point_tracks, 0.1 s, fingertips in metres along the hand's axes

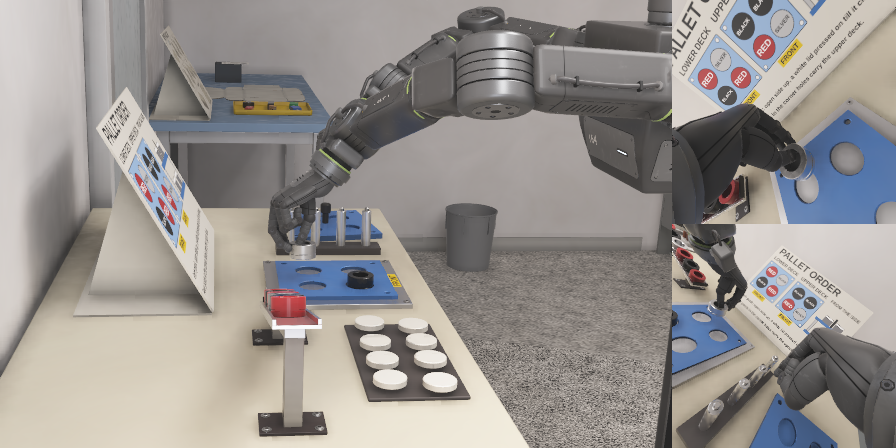R -5 -81 1624, -16 99 1, -88 -13 -45, 0, tips 17 37 67, 14 40 105, 5 37 62, -8 34 56, -19 32 50. L -66 30 1422, -2 98 19, 99 0 12, 2, tips 12 -31 104, 20 -46 106, 5 -46 105, -9 -35 47, -18 -35 43. Camera 476, 3 -96 -26
0: (343.1, 107.5, 1.622)
1: (337.4, 177.0, 1.628)
2: (327.2, 175.2, 1.619)
3 thumb: (0.017, 0.037, 0.067)
4 index: (0.014, 0.040, 0.105)
5 middle: (0.005, 0.037, 0.062)
6 ring: (-0.008, 0.034, 0.056)
7 little: (-0.019, 0.032, 0.050)
10: (292.5, 164.2, 1.398)
11: (298.6, 242.8, 1.423)
12: (283.9, 242.9, 1.420)
13 thumb: (0.012, -0.031, 0.104)
14 index: (0.020, -0.046, 0.106)
15 middle: (0.005, -0.046, 0.105)
16 ring: (-0.009, -0.035, 0.047)
17 little: (-0.018, -0.035, 0.043)

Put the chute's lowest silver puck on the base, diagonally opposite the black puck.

0: (343.2, 107.6, 1.622)
1: (337.4, 177.0, 1.628)
2: (327.2, 175.2, 1.619)
4 index: (0.014, 0.040, 0.104)
7 little: (-0.019, 0.032, 0.051)
10: (298.2, 172.5, 1.434)
11: (303.0, 247.9, 1.466)
12: (290.2, 247.9, 1.463)
13 thumb: (0.014, -0.046, 0.099)
14 index: (0.018, -0.037, 0.102)
15 middle: (0.005, -0.040, 0.101)
16 ring: (-0.008, -0.035, 0.048)
